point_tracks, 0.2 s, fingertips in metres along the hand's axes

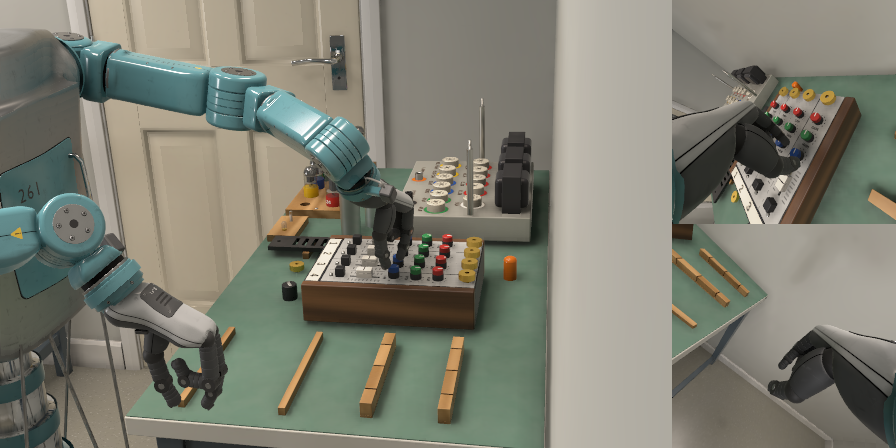R -158 187 966, 6 93 36, 97 3 -24, 12, tips 15 28 124, 15 66 125, 6 44 75. L 88 49 1363, 5 93 35, -61 31 -73, 12, tips 15 -28 125, 15 -66 126, 6 -44 74. Base. Camera 643, -6 -93 -36
0: (175.4, 295.4, 0.923)
1: (175.3, 394.2, 0.970)
2: (202.9, 396.4, 0.962)
3 thumb: (0.015, 0.028, 0.124)
4 index: (0.015, 0.066, 0.125)
5 middle: (0.006, 0.044, 0.075)
10: (390.2, 180.6, 1.320)
11: (386.4, 258.7, 1.351)
12: (398.2, 251.7, 1.374)
13 thumb: (0.015, -0.028, 0.125)
14 index: (0.015, -0.066, 0.126)
15 middle: (0.006, -0.044, 0.074)
base: (0.000, 0.000, 0.000)

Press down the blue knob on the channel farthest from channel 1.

0: (175.4, 295.5, 0.923)
1: (175.3, 394.4, 0.970)
2: (202.8, 396.6, 0.962)
10: (389.8, 187.6, 1.323)
11: (386.5, 265.2, 1.355)
12: (398.3, 258.0, 1.377)
13 thumb: (0.015, -0.028, 0.124)
14 index: (0.015, -0.066, 0.125)
